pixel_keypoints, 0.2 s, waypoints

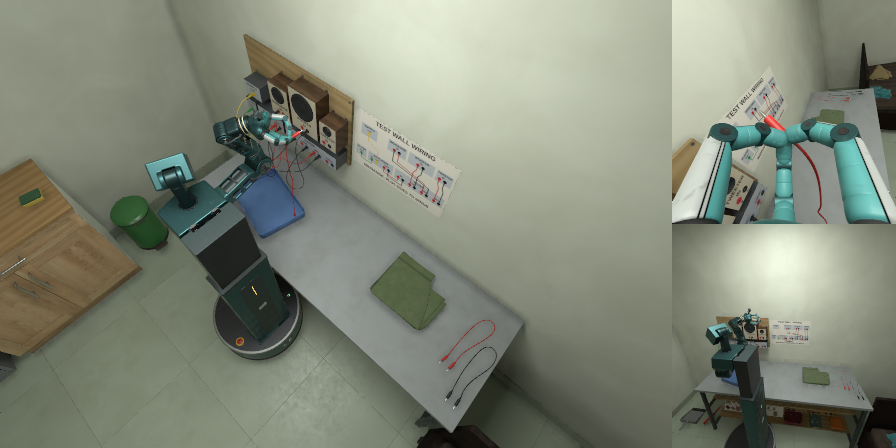R -152 -305 1250, 94 32 12, -34 87 36, 0, tips 0 -5 134, 8 5 139, -9 5 138. Base. Camera 1620, 0 -52 -86

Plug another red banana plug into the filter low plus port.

R442363485477375483474388487t500513489i475486474m524486475 B500500500
